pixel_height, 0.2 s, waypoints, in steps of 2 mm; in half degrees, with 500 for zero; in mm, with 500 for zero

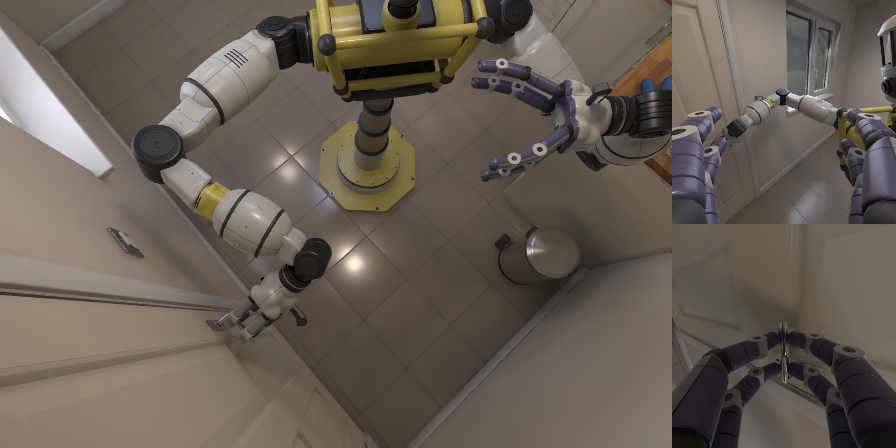R -283 1206 -17, -64 57 -52, -42 -82 -39, 10, tips 29 -18 234, 29 18 234, -29 17 234, -29 -18 234. L 328 795 428, -100 7 0, 1 4 100, 202, tips 29 117 235, 29 -117 234, -29 -117 234, -29 117 234. Camera 2232, -1 97 24, 100 1 0

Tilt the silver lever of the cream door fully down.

R243326512503500503490t500515493i500477489m500477489r500523489 L488119718
